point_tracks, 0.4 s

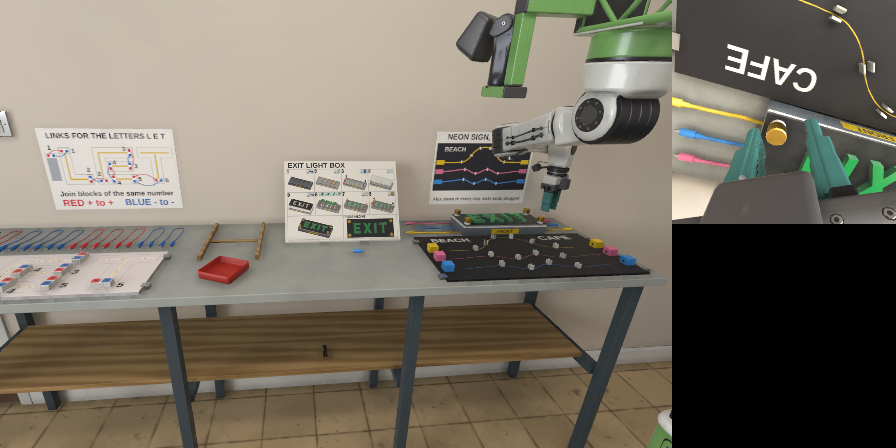R 800 -64 1370, -2 93 37, -83 19 -52, 39. Base. Camera 537, 2 -93 -36
0: (555.4, 174.6, 1.326)
1: (551.9, 204.6, 1.386)
2: (543.6, 207.2, 1.355)
base: (0.000, 0.000, 0.000)

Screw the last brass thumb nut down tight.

0: (569.5, 168.2, 1.259)
1: (567.2, 199.5, 1.325)
2: (554.3, 203.2, 1.278)
